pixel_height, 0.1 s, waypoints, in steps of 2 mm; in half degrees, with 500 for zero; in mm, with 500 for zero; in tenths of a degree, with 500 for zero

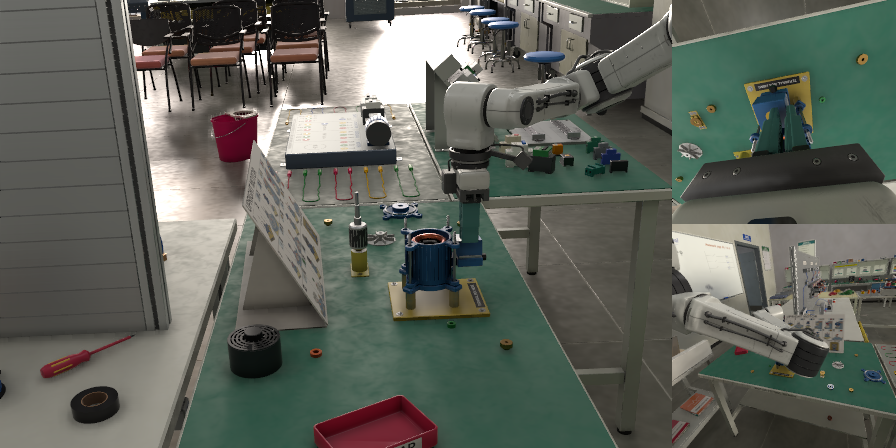R 206 501 1234, -1 100 -3, 1 -3 -100, 10. Base. Camera 1369, -2 36 93, 100 5 0

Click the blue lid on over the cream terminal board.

R468233433501500500499 B500500500
